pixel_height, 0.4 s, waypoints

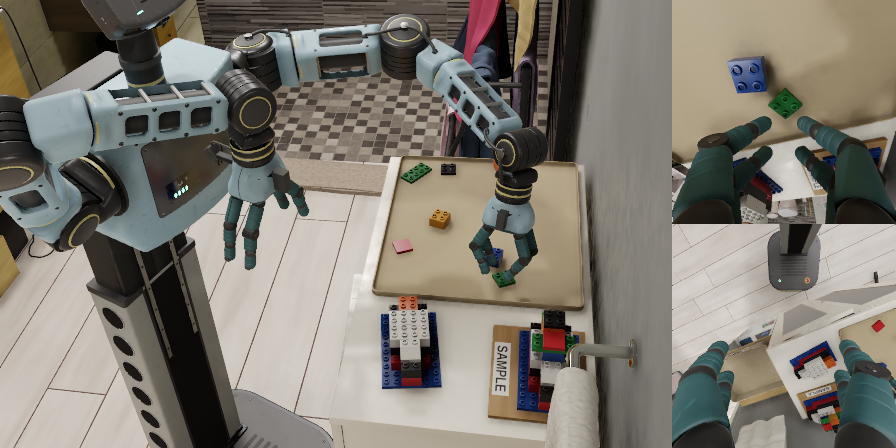R -166 777 919, 0 100 0, 55 0 83, 112, tips 19 -66 131, 19 66 131, -19 66 131, -19 -66 131. L 205 1009 1054, -13 97 -22, 87 1 -50, 25, tips 19 21 131, 19 -21 131, -19 -21 131, -19 20 131. Base. Camera 1062, -5 64 76, 100 8 0

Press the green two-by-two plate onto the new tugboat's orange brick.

R266229285500500500500 L501271040500498499501t500500500i500500500m500500500r500501500 B500500500
